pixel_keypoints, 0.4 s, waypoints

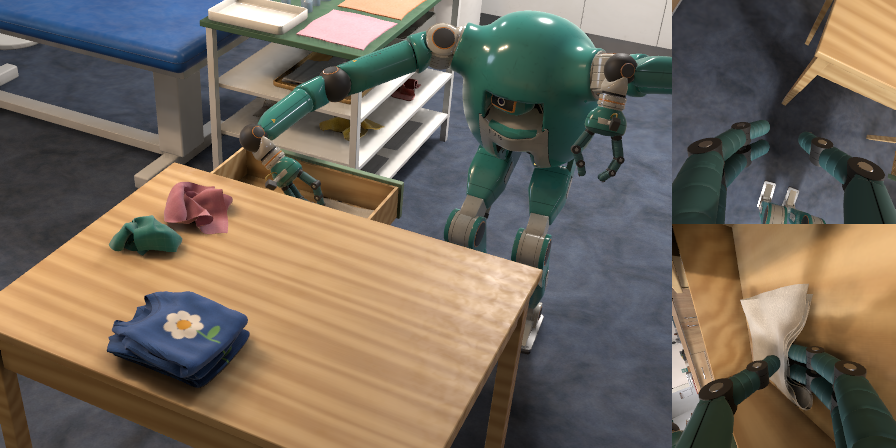R -49 -50 2417, 69 72 6, -57 49 66, 7, tips 0 -12 145, 12 12 146, -12 12 147. L 582 -118 2136, -21 96 18, -97 -22 4, 30, tips 0 24 145, 12 -23 147, -12 -23 147. Base. Camera 1978, 2 -84 -55

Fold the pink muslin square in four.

R448418499484464498476473501t500495500i500505500m500505500 L768344500741418500766426500t500501500i500499500m500500500 B500500500
